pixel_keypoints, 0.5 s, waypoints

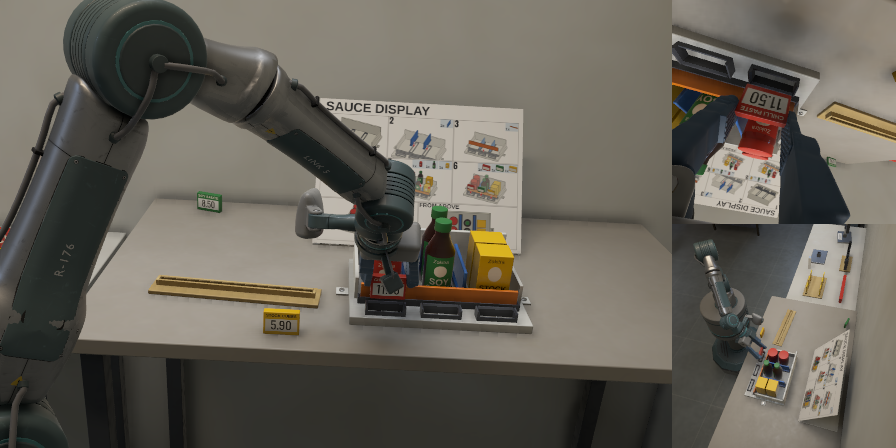R 57 81 1121, -3 46 89, -100 -6 0, 55. Base. Camera 581, 5 -92 -38

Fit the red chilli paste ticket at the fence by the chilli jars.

R539540506554590505513586505 B500500500
